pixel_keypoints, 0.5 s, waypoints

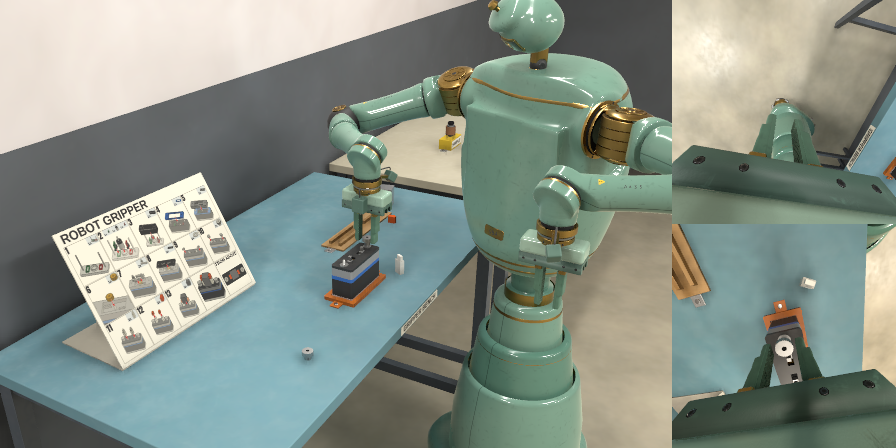R 74 30 1706, 1 91 42, 85 21 -48, 31. L 386 136 1285, 1 91 41, -85 -21 49, 23. Base. Camera 845, -2 -91 -41

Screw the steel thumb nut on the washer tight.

R530448500523515498536519503 L717521500
